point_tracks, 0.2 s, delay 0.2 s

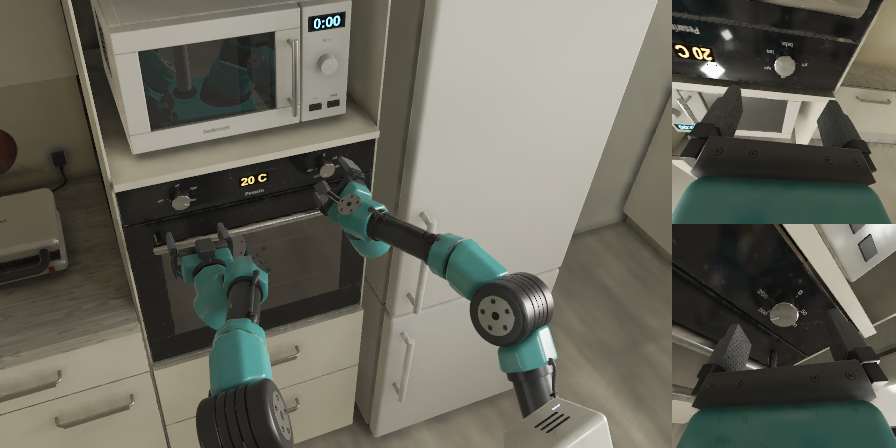R -4 -98 1558, -39 -63 67, 56 -74 -37, 94. L -285 29 1397, -39 -62 68, -92 19 -36, 94. Camera 2201, 4 -75 -66
0: (354.7, 212.6, 1.477)
1: (319.2, 198.7, 1.579)
2: (347.3, 160.4, 1.537)
10: (211.0, 276.8, 1.316)
11: (167.2, 242.6, 1.377)
12: (222.4, 231.7, 1.418)

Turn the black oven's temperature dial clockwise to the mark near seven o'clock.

0: (367.5, 232.6, 1.432)
1: (330.2, 217.1, 1.533)
2: (359.4, 178.0, 1.491)
10: (211.0, 276.9, 1.316)
11: (167.2, 242.7, 1.377)
12: (222.4, 231.7, 1.418)
